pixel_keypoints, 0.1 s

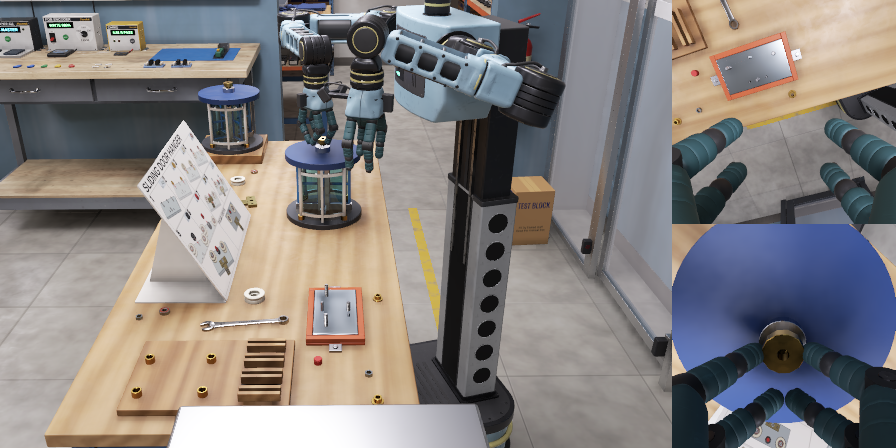R -48 -214 1685, 1 90 44, 60 35 -72, 24, tips 18 -20 131, 19 20 131, -19 8 127, -19 -8 128. L 54 -125 1250, -1 90 44, 30 -42 86, 56, tips 19 36 131, 19 -37 131, -19 -36 131, -19 36 131. Base. Camera 755, -1 -90 -44

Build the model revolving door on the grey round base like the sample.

R479302501477370498482374503t500508498i499490497m500500500r500499500 L529305500533390498523408502t500500500i500500500m500500500r500500500 B500500500
